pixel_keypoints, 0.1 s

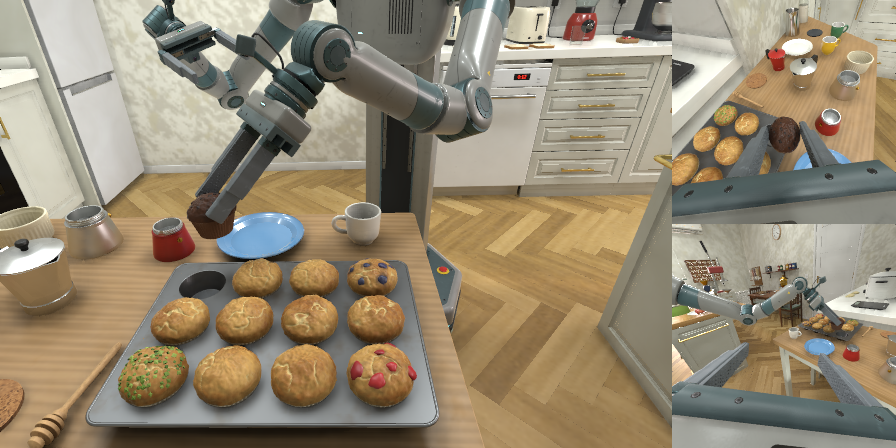R -265 -363 898, 70 57 -43, -71 56 -42, 128. L -174 -30 556, -61 79 7, -48 -44 76, 57. Base. Camera 383, -3 -86 -51

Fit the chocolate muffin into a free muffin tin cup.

R355232500410243500355281500 L408386462350482440369513449 B500500500
